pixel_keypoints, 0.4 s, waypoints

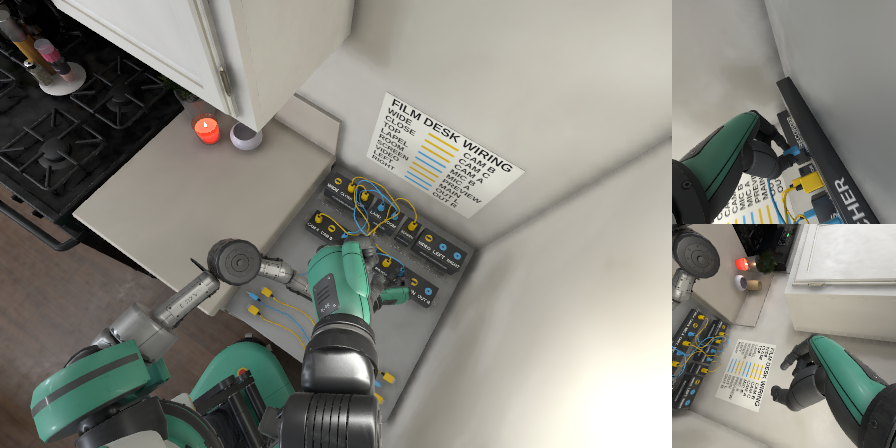R 40 55 445, 56 -13 82, -55 -80 25, 16, tips 15 25 124, 15 68 125, 7 44 74, -10 40 66, -21 39 59. L 193 144 999, 34 -69 64, -92 -40 6, 0, tips 17 -37 124, 16 -57 125, 7 -45 63, -10 -43 56, -22 -41 51. Base. Camera 1028, 8 -35 -93

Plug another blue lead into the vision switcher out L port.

R473600500536576502523546499t500500500i500500500m500499499r500500500l499500500 L553622509558568509567574508t504469485i506530484m500500500r500500500l501501500 B500500500
